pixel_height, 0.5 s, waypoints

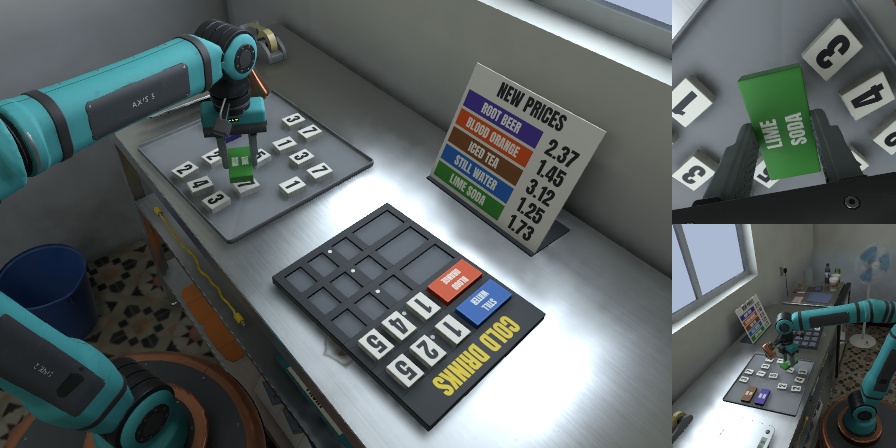R -184 654 834, -1 100 0, -98 -1 -18, 43. Camera 730, 0 70 71, 100 0 0

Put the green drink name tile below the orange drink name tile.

R331196076499560499490
